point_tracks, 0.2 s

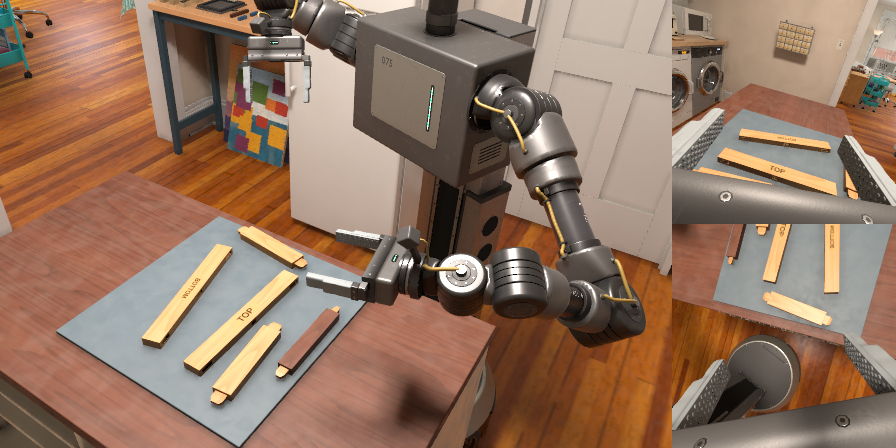R -122 -265 1222, 0 98 17, -100 -1 9, 110. L -10 53 919, -93 -17 33, 37 -53 76, 110. Base. Camera 1690, 2 -81 -58
0: (275.4, 36.5, 1.201)
1: (307.4, 96.0, 1.217)
2: (246.1, 96.3, 1.228)
10: (402.3, 271.8, 0.880)
11: (343.5, 233.9, 0.969)
12: (312.2, 281.5, 0.870)
base: (0.000, 0.000, 0.000)

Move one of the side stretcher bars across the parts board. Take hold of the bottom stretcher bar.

0: (276.9, 35.7, 1.203)
1: (308.7, 95.2, 1.217)
2: (247.4, 95.4, 1.229)
10: (404.1, 270.4, 0.881)
11: (345.0, 232.6, 0.970)
12: (314.0, 279.8, 0.870)
base: (0.023, 0.000, -0.024)
